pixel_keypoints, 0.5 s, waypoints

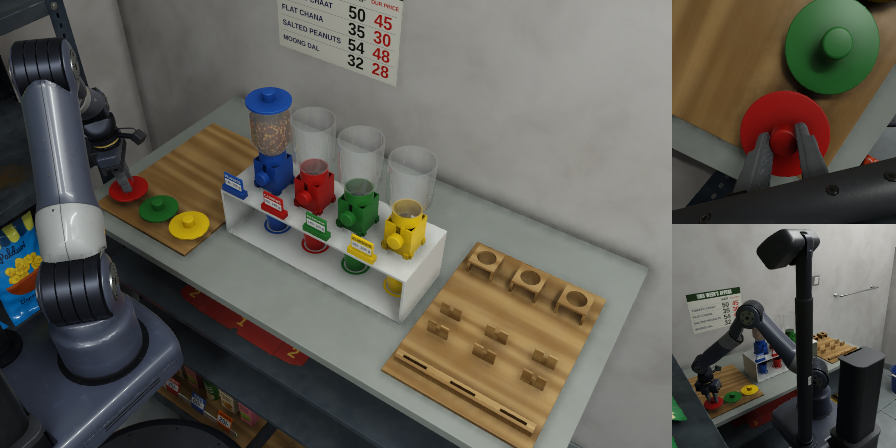R -506 -100 1551, 14 70 70, 17 68 -71, 26. Base. Camera 1053, 1 -72 -69

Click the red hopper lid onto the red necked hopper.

R288315393308376396307390400 B500500500
